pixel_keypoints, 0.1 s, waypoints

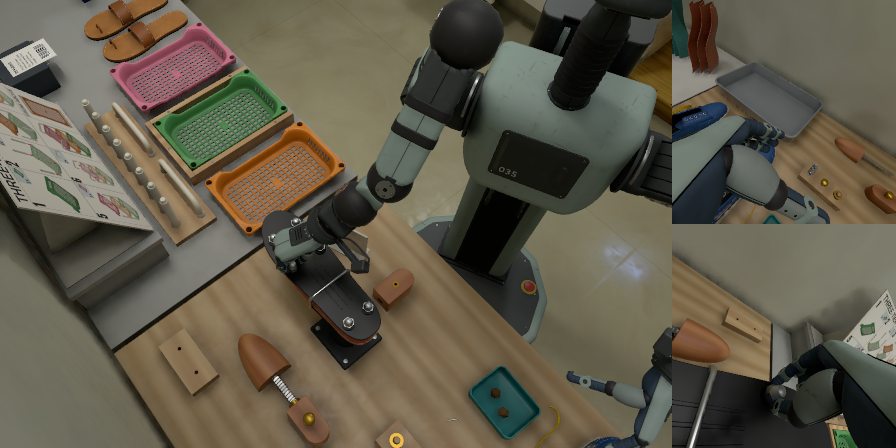R -77 76 990, -8 48 87, -98 11 -16, 3, tips 3 28 103, 15 49 105, 5 38 53, -9 36 47. L 313 245 707, -78 20 59, -13 -98 15, 81, tips 13 10 103, 18 -89 104, 3 -89 105, -11 -90 102. Base. Camera 1093, 0 -48 -88

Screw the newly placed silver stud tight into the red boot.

R457514500463557501449566497t500499500i501501499m500500500r500500500 L850786500737725500753845500 B500500500
